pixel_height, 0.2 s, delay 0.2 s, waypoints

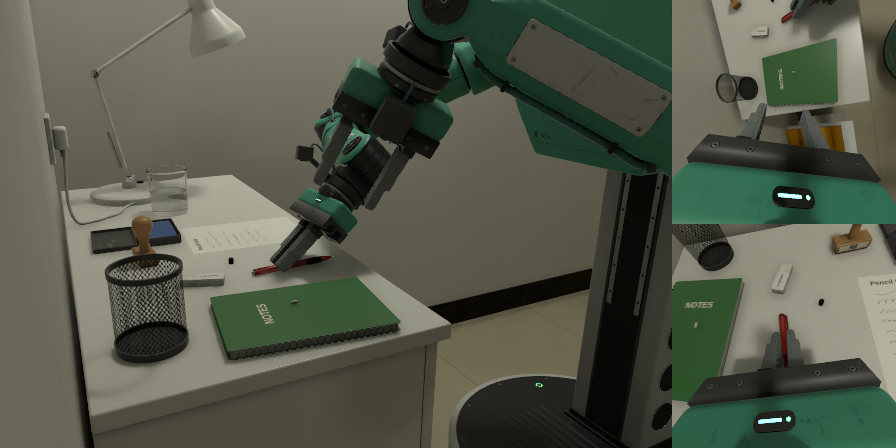R -82 314 809, -65 65 -39, -51 0 86, 10. L 14 142 593, -45 87 20, 89 45 4, 51. Camera 329, 0 30 95, 100 0 0

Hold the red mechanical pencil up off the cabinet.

R280247036496493495497 L316216144469543496483
